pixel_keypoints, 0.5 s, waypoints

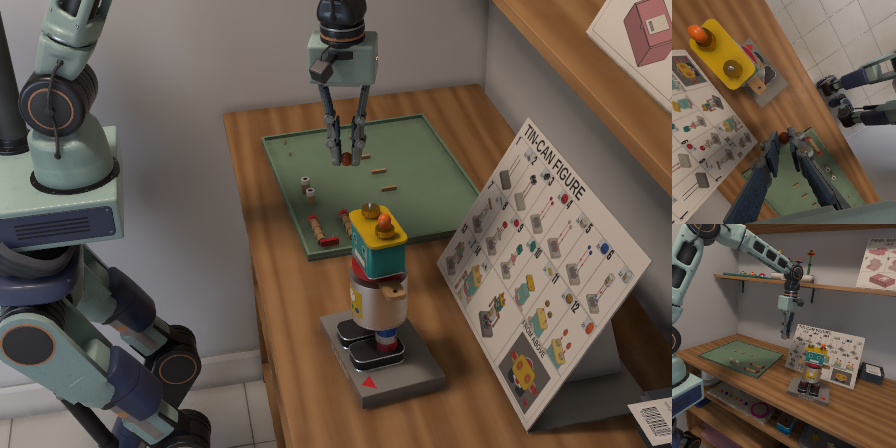R 16 -111 1527, 3 84 55, -99 -4 12, 16. Base. Camera 1012, -4 -84 -54

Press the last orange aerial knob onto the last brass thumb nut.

R528304423537420426523419426 B500500500
